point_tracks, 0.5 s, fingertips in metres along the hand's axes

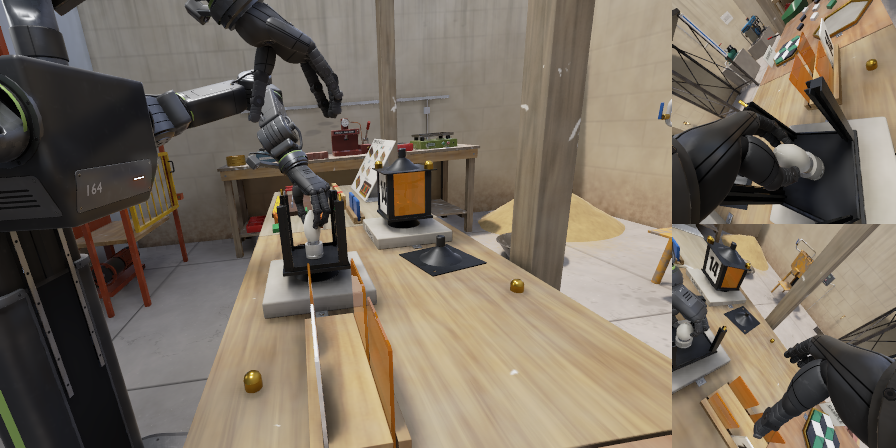R -55 -144 427, 8 96 28, 91 -18 37, 81, tips 13 -10 103, 18 89 104, 3 90 105, -11 90 102, -24 88 86. L -53 -6 704, 7 95 29, -73 -15 66, 27, tips 12 -21 104, 20 -61 105, 5 -60 105, -8 -34 49, -18 -33 44. Base. Camera 339, -8 -96 -28
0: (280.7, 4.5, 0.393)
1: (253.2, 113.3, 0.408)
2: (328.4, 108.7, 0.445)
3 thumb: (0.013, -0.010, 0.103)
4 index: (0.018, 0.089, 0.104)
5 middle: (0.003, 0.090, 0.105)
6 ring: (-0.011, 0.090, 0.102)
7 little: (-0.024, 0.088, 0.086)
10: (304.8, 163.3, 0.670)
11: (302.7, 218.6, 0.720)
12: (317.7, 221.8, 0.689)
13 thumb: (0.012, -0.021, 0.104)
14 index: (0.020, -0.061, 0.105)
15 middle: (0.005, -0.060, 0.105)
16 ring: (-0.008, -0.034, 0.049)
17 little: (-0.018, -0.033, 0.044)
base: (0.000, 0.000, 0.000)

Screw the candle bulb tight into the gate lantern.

0: (279.9, 4.2, 0.393)
1: (252.4, 113.2, 0.407)
2: (327.8, 108.6, 0.444)
10: (304.8, 163.2, 0.671)
11: (311.7, 218.1, 0.720)
12: (309.1, 222.3, 0.690)
13 thumb: (0.014, -0.035, 0.100)
14 index: (0.018, -0.050, 0.103)
15 middle: (0.005, -0.051, 0.103)
16 ring: (-0.009, -0.035, 0.047)
17 little: (-0.018, -0.035, 0.042)
